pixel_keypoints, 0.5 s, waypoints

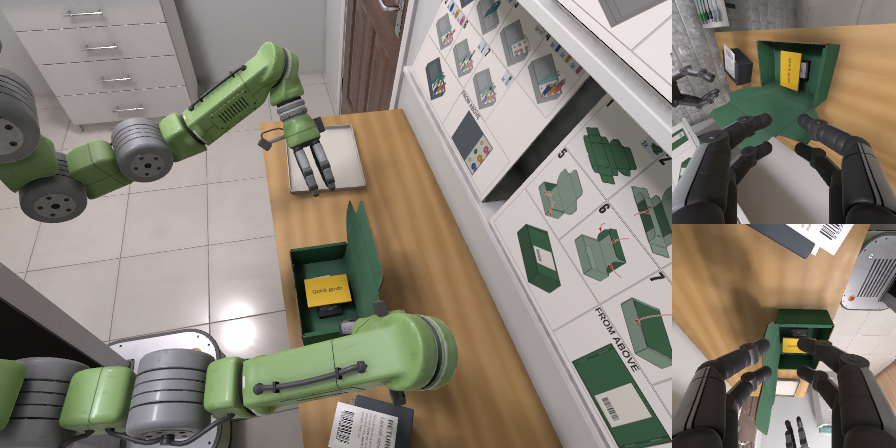R 61 185 680, -10 17 98, -98 18 -13, 30, tips 18 -23 146, 18 23 147, -18 23 146, -18 -23 147. L -31 -82 835, 35 90 25, -16 -20 97, 28, tips 19 22 146, 18 -22 146, -18 -21 146, -18 21 146. Base. Camera 862, 4 -59 -81

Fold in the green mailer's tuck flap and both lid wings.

R580662521565645519537655509t500500500i500500500m500500500r500500500 L483358511490445485506437491t500501500i500499500m500499500r500502500 B500500500
